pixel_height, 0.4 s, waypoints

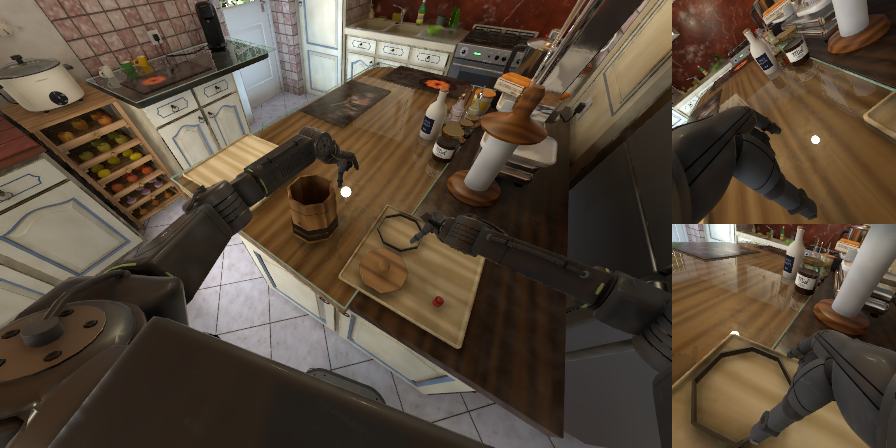R 245 539 399, -39 89 24, 54 1 84, 61, tips 13 -10 103, 12 89 104, 5 36 62, -8 34 55, -18 33 50. L 42 500 588, 16 99 -4, -61 6 -79, 60, tips 12 10 103, 12 -89 104, 6 -36 62, -9 -34 55, -18 -33 49. Base. Head 18 52. Camera 611, 0 79 61, 100 0 0

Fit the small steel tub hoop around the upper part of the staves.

R423233049500500498499t500500500i500500500m500500499r500500500l500500499 L383215050501490514501t500500500i500500501m500500500r500500500l500501500 B500500500 E500500
